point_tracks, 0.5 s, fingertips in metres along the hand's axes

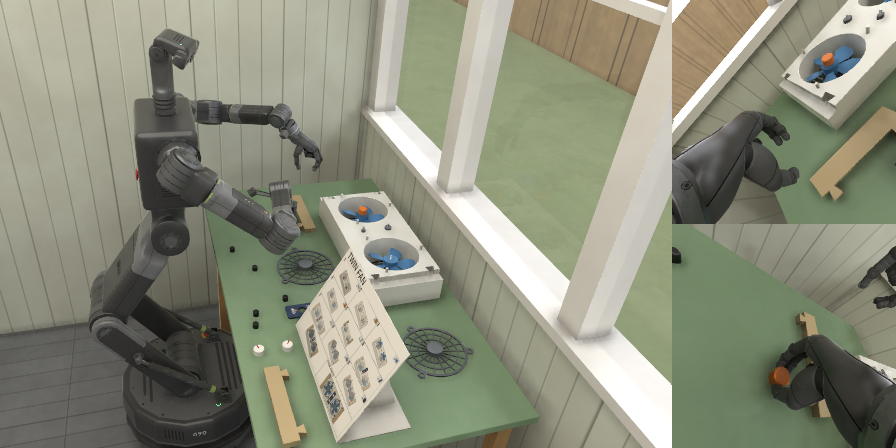R -202 -4 2175, -6 84 54, 10 -53 84, 23, tips 16 29 124, 24 67 125, 6 66 125, -10 40 63, -21 39 57. L -112 -218 2252, -7 84 54, -100 -4 -6, 44, tips 15 -17 124, 24 -76 125, 6 -76 125, -10 -40 66, -22 -39 59. Base. Camera 2006, 6 -84 -54
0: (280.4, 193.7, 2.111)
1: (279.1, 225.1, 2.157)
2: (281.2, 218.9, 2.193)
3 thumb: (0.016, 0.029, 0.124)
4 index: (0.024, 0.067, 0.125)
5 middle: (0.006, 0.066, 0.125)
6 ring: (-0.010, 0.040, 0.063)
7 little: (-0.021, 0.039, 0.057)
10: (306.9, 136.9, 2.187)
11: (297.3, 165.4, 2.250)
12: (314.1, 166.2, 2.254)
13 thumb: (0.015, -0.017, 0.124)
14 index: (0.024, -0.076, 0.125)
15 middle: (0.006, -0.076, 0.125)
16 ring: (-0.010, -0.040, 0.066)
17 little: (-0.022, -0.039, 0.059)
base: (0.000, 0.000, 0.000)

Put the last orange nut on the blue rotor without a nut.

0: (289.9, 186.1, 2.066)
1: (288.5, 217.2, 2.118)
2: (290.2, 213.2, 2.142)
3 thumb: (0.017, 0.047, 0.118)
4 index: (0.022, 0.057, 0.122)
5 middle: (0.006, 0.055, 0.121)
6 ring: (-0.010, 0.040, 0.058)
7 little: (-0.021, 0.040, 0.053)
17 little: (-0.021, -0.039, 0.059)
